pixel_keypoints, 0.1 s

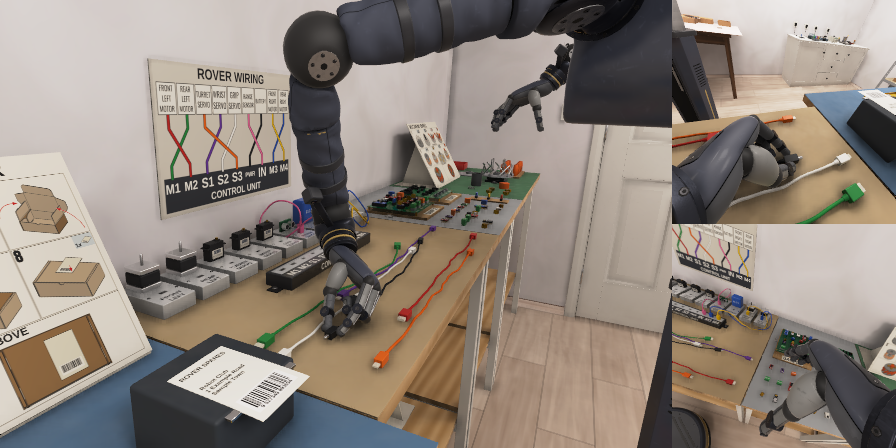R 491 -265 1220, -21 98 -4, -84 -16 53, 96, tips 15 -12 123, 21 106 124, 4 106 125, -13 107 122, -28 104 102. L 1 153 679, -38 83 -40, -85 -15 50, 3, tips 16 -33 125, 16 -58 126, 6 -44 74, -10 -40 66, -21 -39 60. Base. Camera 335, 2 -97 -25

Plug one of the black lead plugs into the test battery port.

R687289500 L528547500494648498505652501t501491497i501509497m500500498r500500498l500500497 B500500500
